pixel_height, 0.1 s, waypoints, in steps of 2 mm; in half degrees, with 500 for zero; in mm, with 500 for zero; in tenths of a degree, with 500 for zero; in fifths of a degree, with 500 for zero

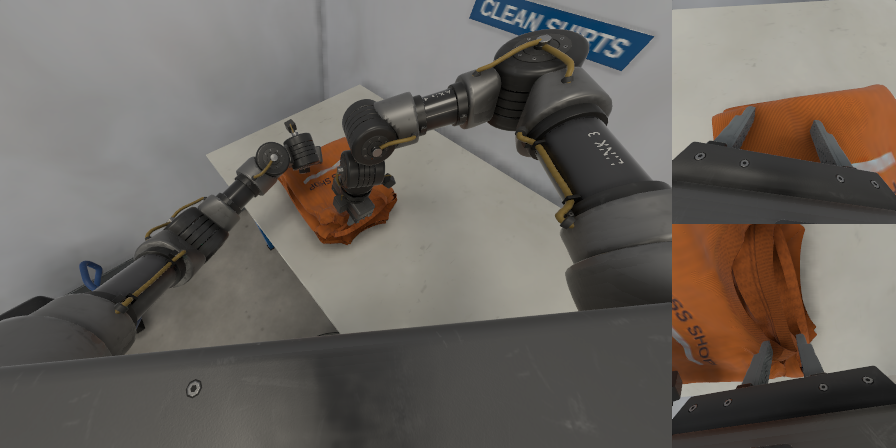R 30 536 364, -9 98 15, 53 17 -83, 34. L -109 553 592, -12 75 66, 98 0 18, 78. Base. Head -5 58. Camera 644, 0 85 53, 100 0 0

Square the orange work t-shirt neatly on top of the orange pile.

R346214054502500501499 L302161044500501501500 B500500500 E497502
